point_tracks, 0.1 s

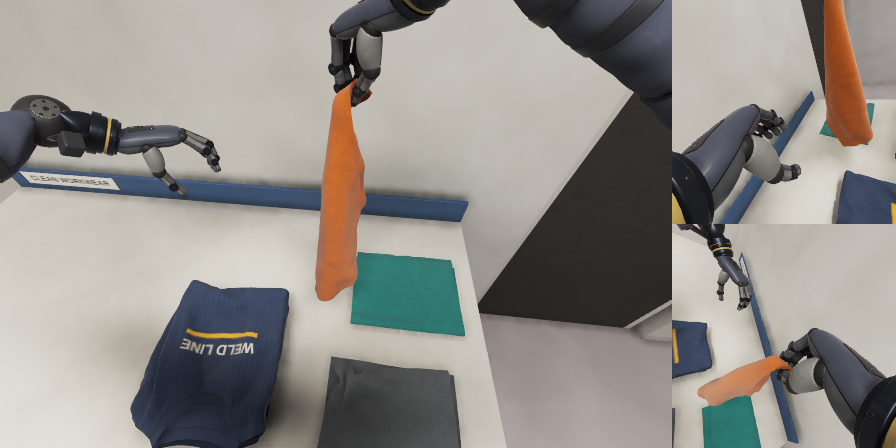R 25 -179 432, -3 63 78, -67 -59 45, 0, tips 17 44 122, 21 58 125, 4 55 123, -13 53 122, -28 55 109. L -265 -90 594, 39 63 68, -73 66 -19, 59, tips 15 -10 125, 21 -84 126, 4 -84 126, -13 -84 122, -27 -87 109. Base. Head 6 49. Camera 1600, 0 -66 -75
0: (361.0, -8.9, 0.339)
1: (357.6, 97.9, 0.428)
2: (347.7, 92.1, 0.437)
3: (0.017, 0.044, 0.122)
4: (0.021, 0.058, 0.125)
5: (0.004, 0.055, 0.123)
6: (-0.013, 0.053, 0.122)
7: (-0.028, 0.055, 0.109)
10: (147.1, 123.3, 0.513)
11: (180.1, 189.1, 0.586)
12: (213.6, 163.3, 0.601)
13: (0.015, -0.010, 0.125)
14: (0.021, -0.084, 0.126)
15: (0.004, -0.084, 0.126)
16: (-0.013, -0.084, 0.122)
17: (-0.027, -0.087, 0.109)
base: (0.000, 0.000, 0.000)
head: (0.099, 0.849)

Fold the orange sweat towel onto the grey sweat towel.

0: (369.4, -5.4, 0.331)
1: (364.4, 102.9, 0.419)
2: (352.8, 97.7, 0.427)
3: (0.018, 0.060, 0.115)
4: (0.020, 0.045, 0.120)
5: (0.004, 0.053, 0.122)
7: (-0.027, 0.055, 0.109)
10: (153.5, 122.8, 0.516)
11: (185.1, 189.6, 0.585)
12: (218.9, 164.0, 0.601)
head: (0.097, 0.850)
